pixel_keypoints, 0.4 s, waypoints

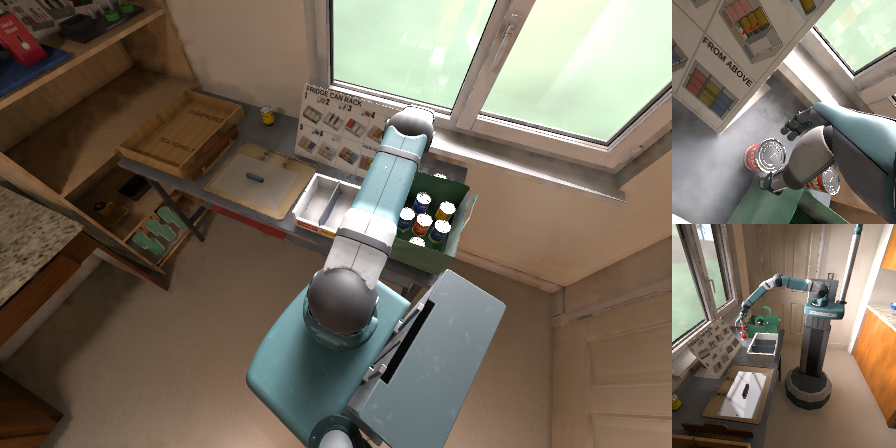R 269 -219 1107, -10 70 71, 39 -63 67, 70, tips 15 5 124, 21 89 125, 4 89 125. Base. Head -52 58. Camera 1742, 0 -53 -85

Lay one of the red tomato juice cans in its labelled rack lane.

R573388531563433536567420522t500514500i500488500m500487500 B500500500
